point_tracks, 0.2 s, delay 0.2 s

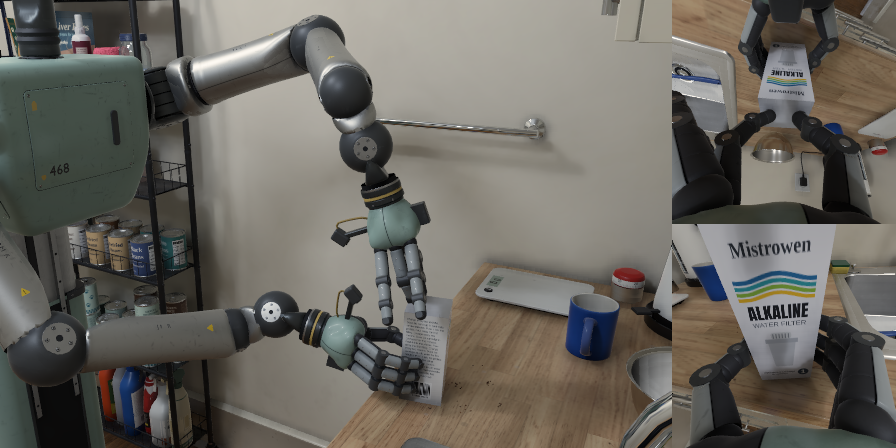R 120 215 945, 94 29 -19, -28 30 -91, 62, tips 0 -41 145, 23 38 147, 0 38 147, -23 38 147. L 123 102 906, 34 92 20, 28 -30 91, 18, tips 0 19 145, 23 -103 129, 0 -17 147, -23 -99 132. Camera 558, 0 -95 -32
0: (339.5, 335.4, 0.968)
1: (415.4, 347.3, 0.982)
2: (406.9, 373.8, 0.908)
3: (0.000, -0.041, 0.145)
4: (0.023, 0.038, 0.147)
5: (0.000, 0.038, 0.147)
6: (-0.023, 0.038, 0.147)
10: (390.7, 217.7, 0.882)
11: (418.5, 286.0, 0.923)
12: (414.6, 296.2, 0.889)
13: (0.000, 0.019, 0.145)
14: (0.023, -0.103, 0.129)
15: (0.000, -0.017, 0.147)
16: (-0.023, -0.099, 0.132)

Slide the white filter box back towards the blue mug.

0: (339.5, 335.3, 0.968)
1: (414.6, 349.4, 0.975)
2: (407.7, 371.1, 0.915)
3: (0.000, -0.036, 0.144)
4: (0.023, 0.036, 0.146)
5: (0.000, 0.036, 0.146)
6: (-0.023, 0.036, 0.146)
10: (390.7, 217.8, 0.882)
11: (418.5, 286.0, 0.923)
12: (414.5, 296.2, 0.888)
15: (0.000, -0.018, 0.147)
16: (-0.023, -0.103, 0.128)
